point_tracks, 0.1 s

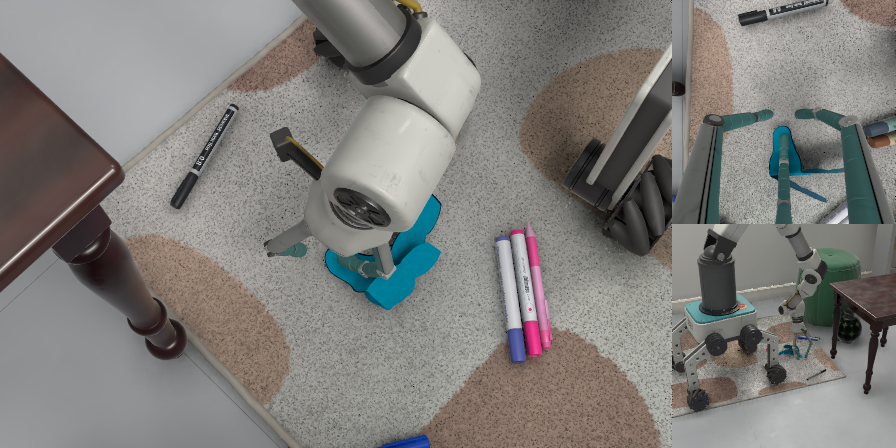R -12 18 942, -17 20 96, 93 -31 22, 39, tips 0 -26 200, 22 13 200, -22 13 199. Base. Camera 916, -2 -36 -93
0: (343.9, 216.0, 0.826)
1: (297.5, 249.0, 0.936)
2: (349.5, 231.6, 0.949)
3: (0.000, -0.026, 0.200)
4: (0.022, 0.013, 0.200)
5: (-0.022, 0.013, 0.199)
base: (0.000, 0.000, 0.000)

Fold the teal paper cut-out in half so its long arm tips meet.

0: (345.3, 218.2, 0.831)
1: (299.1, 250.7, 0.940)
2: (350.6, 233.4, 0.953)
